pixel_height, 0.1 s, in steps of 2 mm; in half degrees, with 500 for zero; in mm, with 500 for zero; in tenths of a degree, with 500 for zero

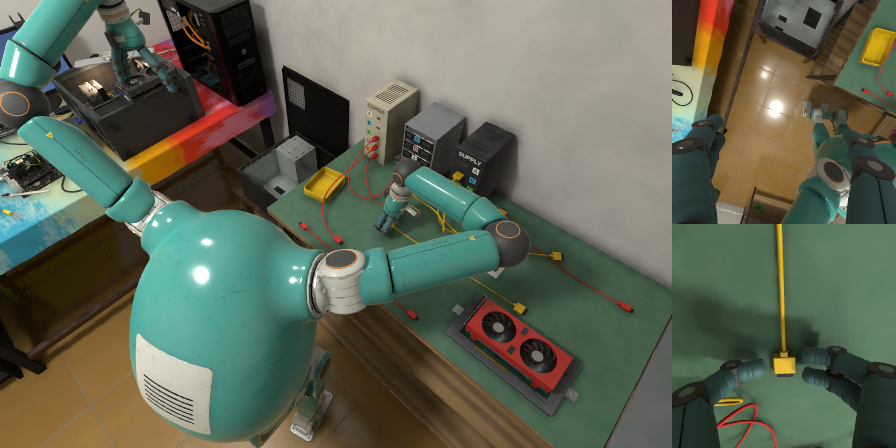R 127 912 708, -9 99 9, -67 1 -74, 34, tips 0 -26 129, 12 25 130, -12 25 130. L -483 502 853, 0 100 0, 91 0 -41, 126, tips 0 75 145, 12 -74 147, -12 -74 147. Base. Camera 1722, -3 79 62, 100 4 0

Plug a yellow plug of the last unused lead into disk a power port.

R390225400500500500499t500500500i500500500m500500500 L145079610 B500500500
